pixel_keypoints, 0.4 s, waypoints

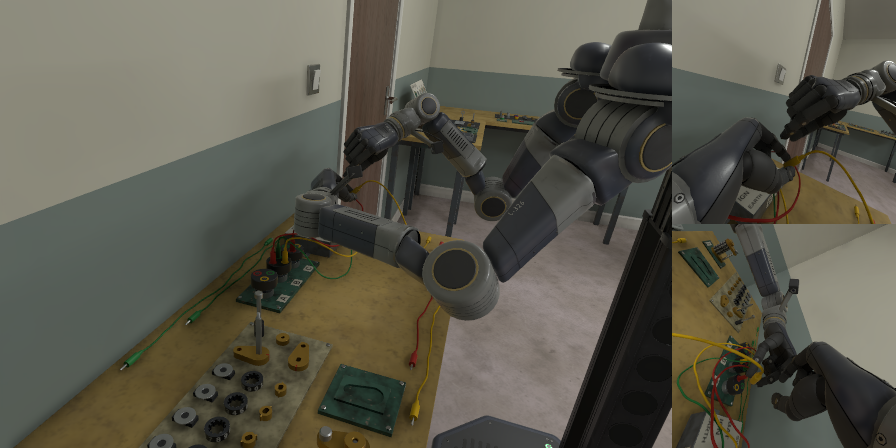R 36 -118 1021, -64 70 32, -43 2 -90, 8, tips 15 30 124, 15 63 126, 6 43 74, -10 40 66, -21 39 59. L 33 -73 1015, 57 18 80, 46 74 -49, 0, tips 15 -35 124, 16 -56 125, 6 -45 62, -11 -43 56, -22 -42 51. Base. Camera 1333, 6 -91 -40

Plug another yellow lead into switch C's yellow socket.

R561384489527441492522440486t500501500i499500500m500500499r500500500l500500499 L482431500514454501512448498t502488497i502510496m500501501r500500500l500500500 B500500500
